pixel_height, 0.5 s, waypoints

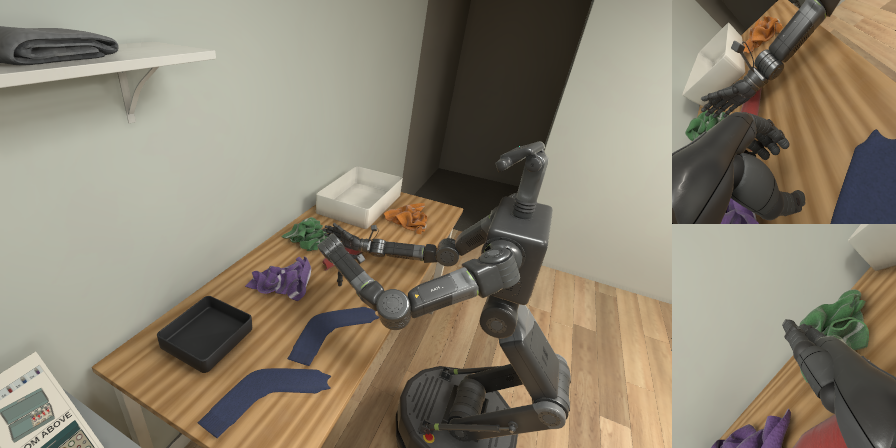R 20 955 1488, -91 -1 -42, -42 -4 91, 30, tips 56 104 74, 27 143 97, 4 153 102, -18 145 97, -40 123 85. L 76 919 1179, 0 100 0, -41 0 -91, 54, tips 15 -12 124, 21 -81 125, 4 -82 125, -13 -82 122, -28 -84 110. Base. Camera 1052, 2 50 86, 100 -5 0

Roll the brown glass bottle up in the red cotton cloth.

R327238097499500501500t500500500m500500500r501500501l500500500 L343277132500500500501t500500500i500500500m500500500r500500500l500501500 B500500500
